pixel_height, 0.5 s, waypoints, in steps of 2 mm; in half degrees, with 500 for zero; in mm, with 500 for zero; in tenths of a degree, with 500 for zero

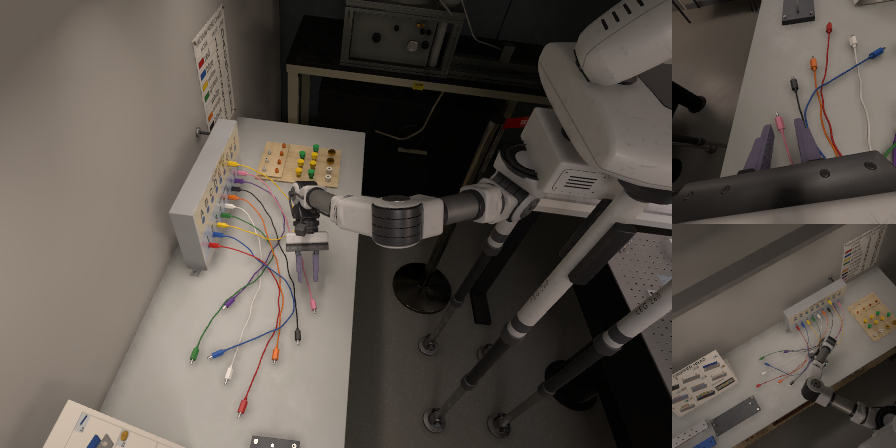R 1 875 599, 9 70 -71, -99 0 -12, 30. Base. Camera 1760, 6 74 67, 100 -9 0

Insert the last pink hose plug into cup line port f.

R313293426500497500500 B500500500
